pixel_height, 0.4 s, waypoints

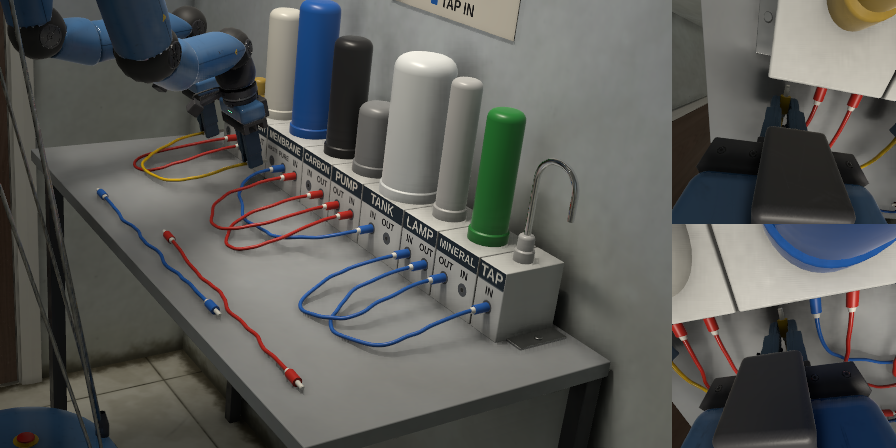R -105 631 1821, 22 97 13, 52 0 -85, 12. L -206 632 1986, 21 97 13, 52 0 -85, 13. Base. Camera 684, 3 38 92, 100 -9 0

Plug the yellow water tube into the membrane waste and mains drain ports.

R259157054500500500488 L216127053498500504487 B500500500
